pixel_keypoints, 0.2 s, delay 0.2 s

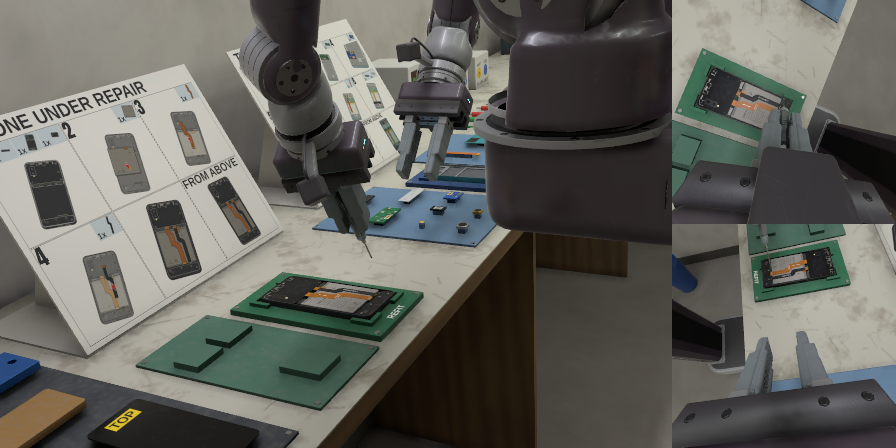R 112 -75 1092, -26 92 -28, -87 -10 48, 30. L 19 -8 921, 33 66 68, 93 -11 -34, 12. Base. Camera 428, -9 -94 -34

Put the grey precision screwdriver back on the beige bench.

R583304458578426457547423456 L471410503521476524511496511 B500500500
